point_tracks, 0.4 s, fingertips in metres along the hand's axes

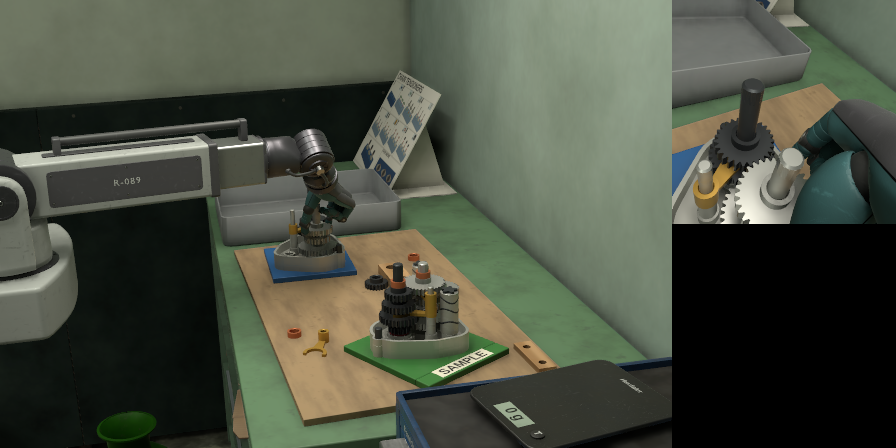R -35 2 1909, -28 82 50, 67 -21 72, 29, tips 16 12 122, 15 79 123, 7 32 70, -8 29 64, -17 31 56. Base. Camera 695, -4 -95 -31
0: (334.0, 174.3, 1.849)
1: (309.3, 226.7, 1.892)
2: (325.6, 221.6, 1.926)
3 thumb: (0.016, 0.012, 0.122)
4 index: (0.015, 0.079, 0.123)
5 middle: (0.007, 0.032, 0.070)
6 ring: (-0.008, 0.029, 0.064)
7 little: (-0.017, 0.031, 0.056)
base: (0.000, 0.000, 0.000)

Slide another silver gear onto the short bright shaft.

0: (334.1, 174.0, 1.849)
1: (308.2, 226.8, 1.889)
2: (326.8, 221.1, 1.928)
3 thumb: (0.016, 0.008, 0.123)
4 index: (0.015, 0.083, 0.123)
6 ring: (-0.007, 0.029, 0.063)
7 little: (-0.016, 0.030, 0.056)
